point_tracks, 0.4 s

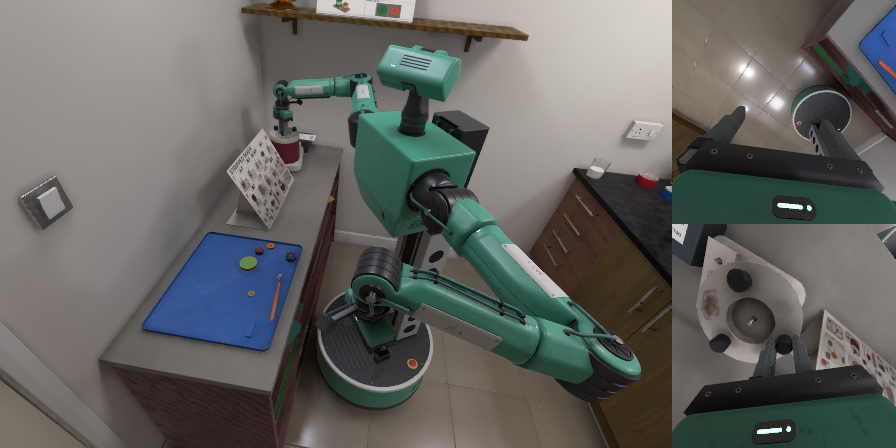R -267 -468 1629, -7 77 63, 62 53 -58, 24. L 51 242 638, -6 77 63, -36 -61 71, 110. Base. Camera 900, 7 -77 -63
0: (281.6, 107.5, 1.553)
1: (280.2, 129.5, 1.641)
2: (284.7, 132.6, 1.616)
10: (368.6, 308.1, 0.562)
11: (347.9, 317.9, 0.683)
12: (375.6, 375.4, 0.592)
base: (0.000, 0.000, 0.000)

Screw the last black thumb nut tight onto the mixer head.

0: (281.6, 109.1, 1.557)
1: (281.3, 131.8, 1.639)
2: (283.5, 133.2, 1.627)
10: (368.6, 308.2, 0.562)
11: (347.9, 318.0, 0.683)
12: (375.5, 375.4, 0.592)
